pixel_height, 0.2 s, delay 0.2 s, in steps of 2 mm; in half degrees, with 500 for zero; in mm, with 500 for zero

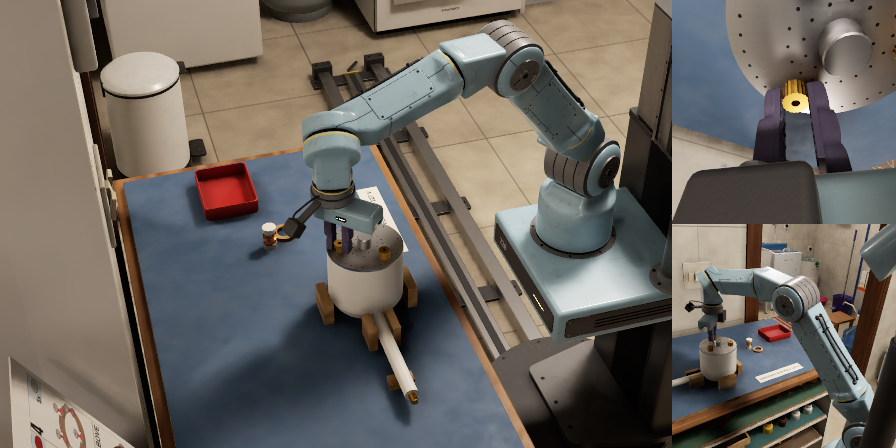R -37 1136 1375, 0 100 0, 88 0 -47, 16. Camera 2172, -2 62 78, 100 3 0

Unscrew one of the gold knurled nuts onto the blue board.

R333243518500401500484
